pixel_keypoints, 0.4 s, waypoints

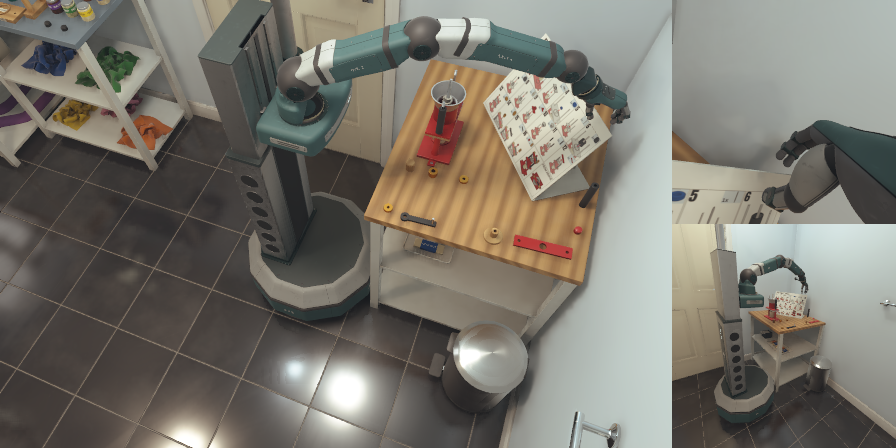R 709 -286 1370, 22 38 90, 94 17 -30, 40, tips 15 19 125, 24 75 125, 7 75 126. Base. Camera 2125, -6 -51 -86

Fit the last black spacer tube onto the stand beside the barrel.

R781342484761369489786380483t499499499i500501500m500500500
